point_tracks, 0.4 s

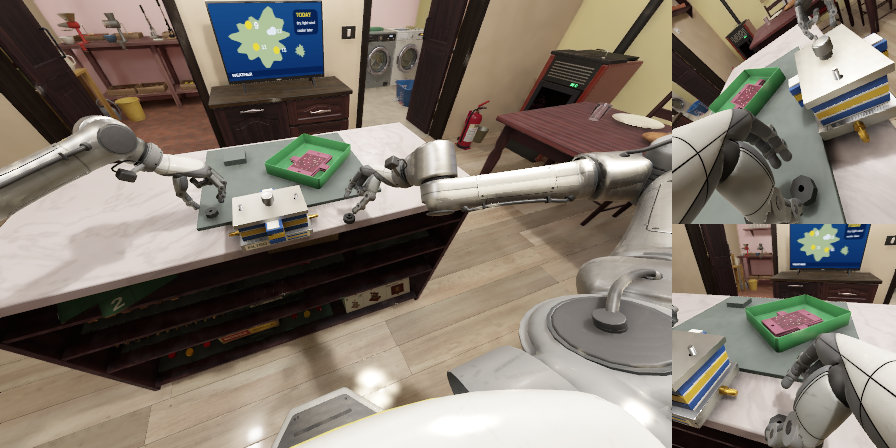R 42 -63 612, -56 68 48, -28 -69 66, 29, tips 13 19 134, 16 82 136, 7 47 81, -11 43 72. L -354 -63 619, 0 70 72, -80 43 -42, 45, tips 14 -20 134, 25 -81 135, 6 -82 135, -11 -43 72. Base. Head -19 46. Camera 466, 0 -70 -72
0: (379.1, 164.7, 0.555)
1: (353.5, 205.8, 0.596)
2: (347.6, 194.5, 0.628)
3: (0.013, 0.019, 0.134)
4: (0.016, 0.082, 0.136)
5: (0.007, 0.047, 0.081)
6: (-0.011, 0.043, 0.072)
10: (186.1, 161.3, 0.533)
11: (194.2, 204.8, 0.605)
12: (218.8, 195.6, 0.633)
13: (0.014, -0.020, 0.134)
14: (0.025, -0.081, 0.135)
15: (0.006, -0.082, 0.135)
16: (-0.011, -0.043, 0.072)
base: (0.000, 0.000, 0.000)
head: (-0.325, 0.798)

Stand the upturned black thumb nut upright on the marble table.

0: (379.4, 175.1, 0.573)
1: (352.6, 213.3, 0.611)
2: (347.5, 201.9, 0.644)
4: (0.016, 0.082, 0.135)
5: (0.007, 0.047, 0.080)
10: (186.0, 161.2, 0.533)
11: (194.3, 204.7, 0.605)
12: (218.7, 195.6, 0.632)
16: (-0.011, -0.044, 0.071)
head: (-0.324, 0.798)
